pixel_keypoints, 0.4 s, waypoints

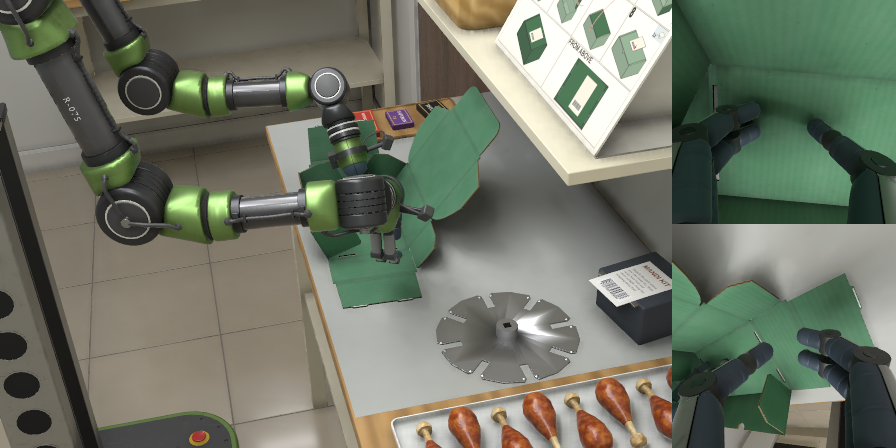R 99 32 1641, 19 55 81, -25 83 -50, 22, tips 0 -19 143, 12 20 145, -12 20 145. L 61 -41 1866, 28 77 57, 13 56 -82, 44, tips 0 31 145, 12 -30 147, -12 -30 147. Base. Camera 996, -7 -84 -54

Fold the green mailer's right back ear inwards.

R599477512611517512605552511t500496503i500502502m500502502 L513406505534498500525460511t500520502i500500500m500487502 B501500500
